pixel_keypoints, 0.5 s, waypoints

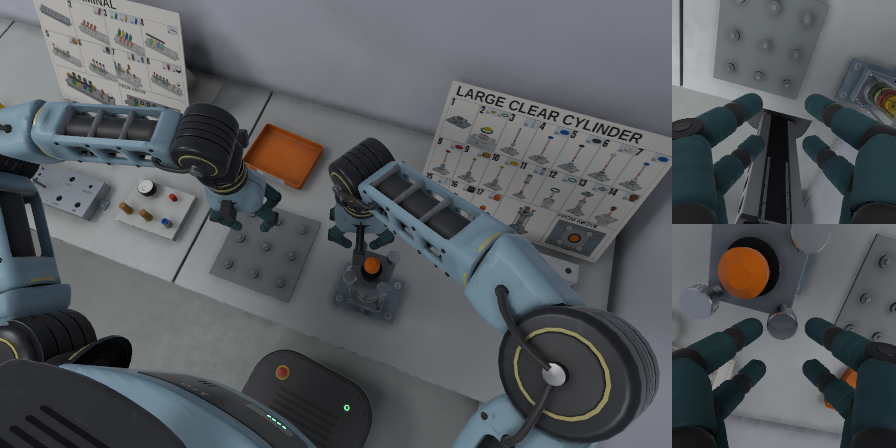R 45 18 710, 5 38 92, -100 -5 7, 29, tips 19 -23 131, 19 23 131, -19 23 131, -19 -23 131. L -143 -14 677, 5 38 92, 100 5 -8, 30, tips 19 23 131, 19 -23 131, -19 -23 131, -19 23 131. Base. Camera 886, -5 -38 -93

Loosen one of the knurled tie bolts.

R525473506540515505509513506t500499500i500500500m500501500r500499500 L395437498432488498400486498t500500500i500500500m500500500r500500500 B500500500
